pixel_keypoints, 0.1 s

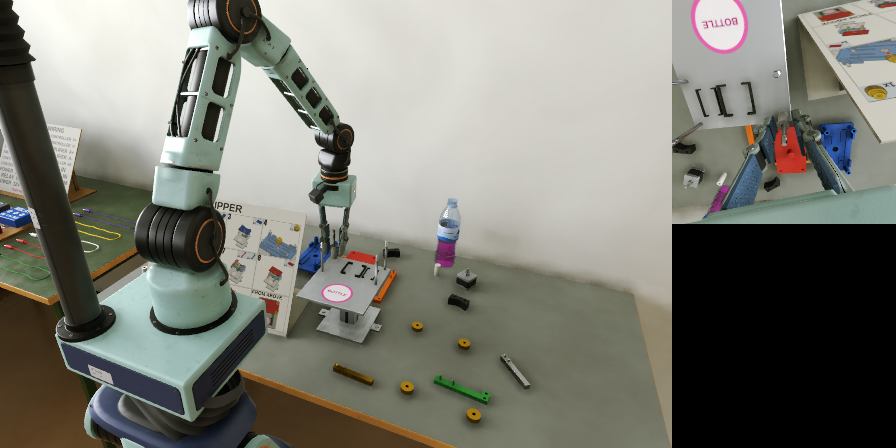R -5 53 1128, 0 89 47, -97 -12 22, 26. Base. Camera 743, 0 -89 -46

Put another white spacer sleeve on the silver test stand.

R497459495506526495488522496 B500500500
